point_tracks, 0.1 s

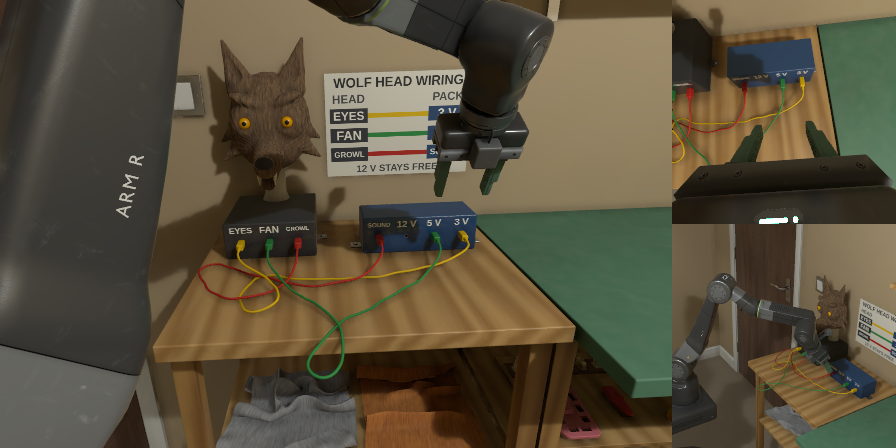R 193 -58 642, 1 63 78, 100 -4 2, 61. Camera 347, -3 -94 -34
0: (482.2, 120.9, 0.549)
1: (435.3, 186.2, 0.641)
2: (487.8, 184.3, 0.643)

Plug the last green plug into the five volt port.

done
